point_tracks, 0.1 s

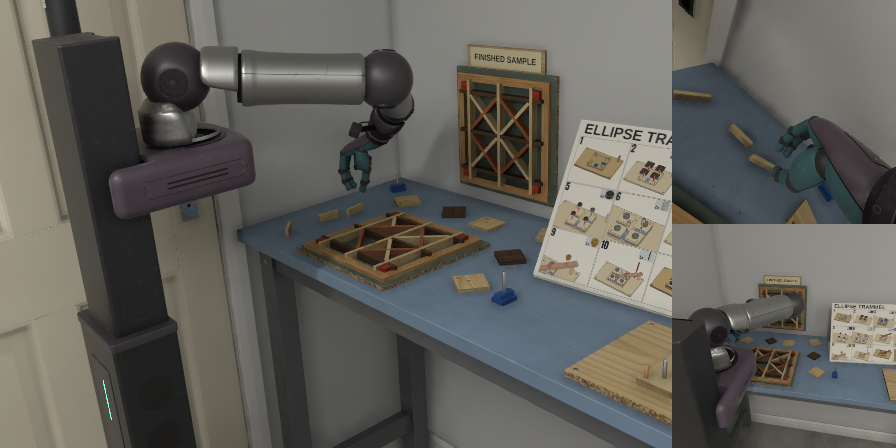R 49 -91 1834, 4 92 39, -70 -25 67, 20, tips 14 30 124, 24 64 126, 7 64 125, -9 40 66, -22 39 60. Base. Camera 1508, -8 -93 -35
0: (354.1, 134.7, 1.787)
1: (361.9, 186.0, 1.820)
2: (349.7, 182.3, 1.847)
3: (0.014, 0.030, 0.124)
4: (0.024, 0.064, 0.126)
5: (0.007, 0.064, 0.125)
6: (-0.009, 0.040, 0.066)
7: (-0.022, 0.039, 0.060)
base: (0.000, 0.000, 0.000)

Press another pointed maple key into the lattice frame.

0: (354.0, 141.6, 1.794)
1: (361.9, 192.5, 1.828)
2: (349.4, 188.9, 1.853)
3: (0.015, 0.029, 0.124)
4: (0.024, 0.065, 0.126)
5: (0.007, 0.065, 0.125)
7: (-0.022, 0.040, 0.059)
